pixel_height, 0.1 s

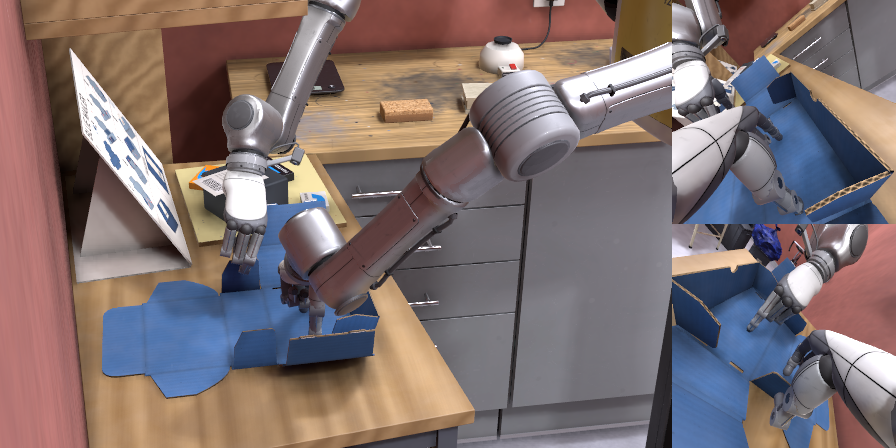R -159 861 1462, -24 97 -5, 14 -1 -99, 17, tips 16 26 122, 18 71 123, 7 47 80, -11 44 71. L -46 895 1346, -1 100 0, 22 1 -98, 63, tips 10 3 134, 16 -104 136, 7 -48 72, -11 -45 64. Base. Camera 911, 0 47 88, 100 1 0

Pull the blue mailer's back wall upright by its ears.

R240267045500500499495t501505500i500498501m500500500r500500500 L311333000498500499485t500493501i501505501m500500500r500500500 B500500500
